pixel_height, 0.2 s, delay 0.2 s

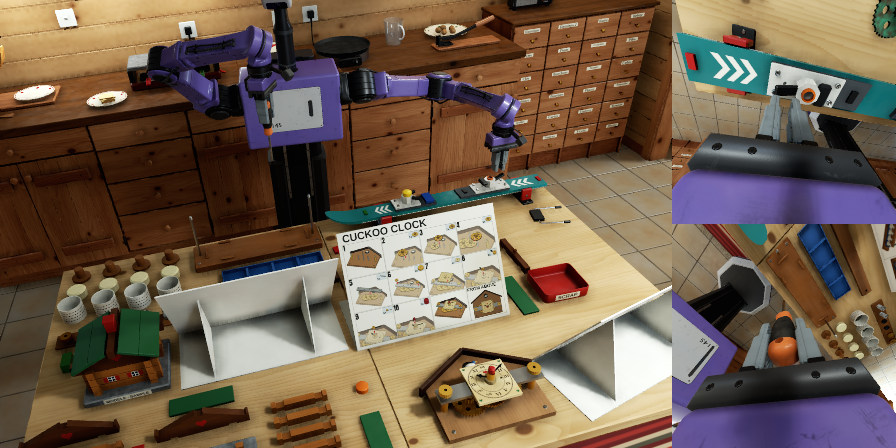R -241 651 1503, 0 100 1, -26 0 -97, 33. L 485 952 1667, -1 100 1, -96 -1 -28, 15. Base. Camera 1078, -4 57 82, 100 6 0

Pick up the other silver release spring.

R266115427500500500468 L482175143500482499500 B500500500
